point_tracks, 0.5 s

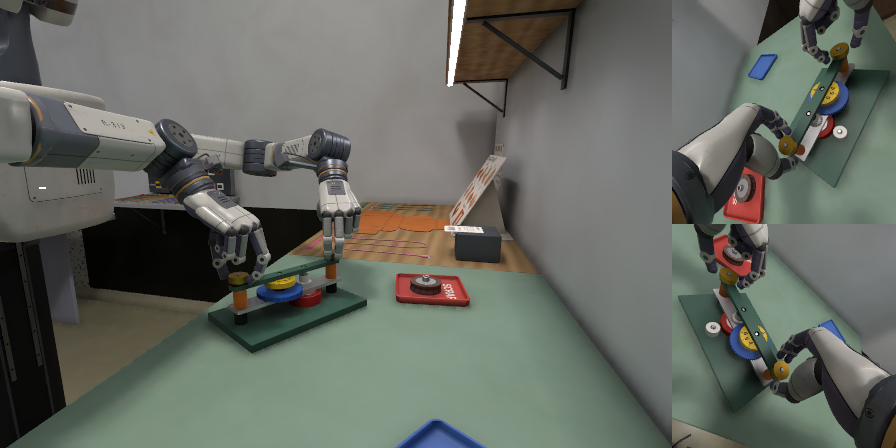R -157 78 603, 0 98 20, 97 5 -25, 35, tips 15 21 125, 24 71 126, 7 72 126, -10 42 57, -22 42 52. L -11 51 735, 0 98 21, -18 -21 96, 35, tips 16 -22 124, 24 -71 126, 7 -73 125, -10 -41 58, -22 -41 52. Base. Camera 1121, 0 -98 -20
0: (233.5, 197.8, 0.579)
1: (222.5, 270.3, 0.610)
2: (253.4, 273.1, 0.596)
3: (0.015, 0.021, 0.125)
4: (0.024, 0.071, 0.126)
5: (0.007, 0.072, 0.126)
6: (-0.010, 0.042, 0.057)
7: (-0.022, 0.042, 0.052)
10: (329.3, 188.3, 0.710)
11: (327.4, 245.4, 0.762)
12: (332.0, 253.2, 0.709)
13: (0.016, -0.022, 0.124)
14: (0.024, -0.071, 0.126)
15: (0.007, -0.073, 0.125)
16: (-0.010, -0.041, 0.058)
17: (-0.022, -0.041, 0.052)
base: (0.000, 0.000, 0.000)

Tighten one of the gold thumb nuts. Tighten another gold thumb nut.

0: (232.4, 198.6, 0.578)
1: (218.5, 276.2, 0.585)
2: (253.2, 269.3, 0.618)
3: (0.015, 0.020, 0.125)
4: (0.023, 0.072, 0.126)
5: (0.007, 0.073, 0.126)
6: (-0.010, 0.041, 0.063)
7: (-0.021, 0.038, 0.058)
10: (329.0, 188.6, 0.709)
11: (317.0, 247.7, 0.747)
12: (342.0, 251.7, 0.719)
13: (0.016, -0.020, 0.124)
14: (0.023, -0.073, 0.126)
16: (-0.010, -0.040, 0.065)
17: (-0.021, -0.039, 0.058)
